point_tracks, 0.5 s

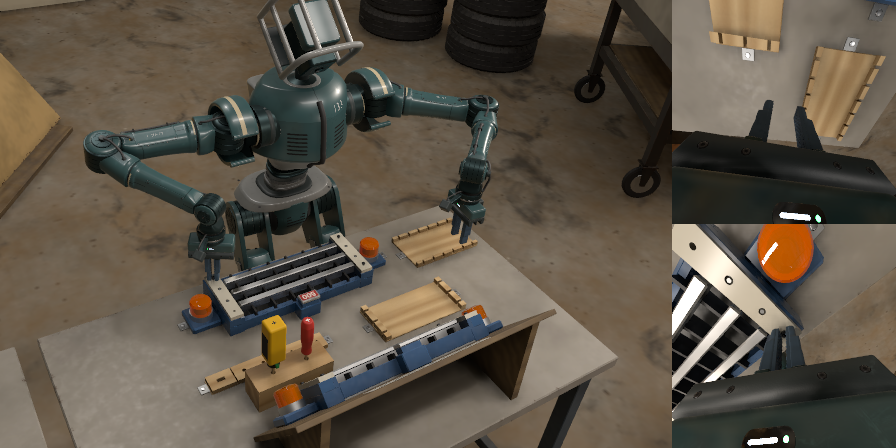R -313 130 1786, -7 79 61, -100 -4 -6, 8. L 334 29 1897, -6 79 61, -43 -58 70, 30. Base. Camera 1296, 7 -79 -61
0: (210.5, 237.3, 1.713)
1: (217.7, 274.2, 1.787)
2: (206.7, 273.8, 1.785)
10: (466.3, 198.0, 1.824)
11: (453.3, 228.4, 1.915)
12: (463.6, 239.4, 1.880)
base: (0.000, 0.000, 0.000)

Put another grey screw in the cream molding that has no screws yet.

0: (210.4, 237.3, 1.713)
1: (220.5, 274.1, 1.787)
2: (204.4, 273.5, 1.785)
10: (466.4, 198.0, 1.824)
11: (453.4, 228.4, 1.915)
12: (463.7, 239.4, 1.880)
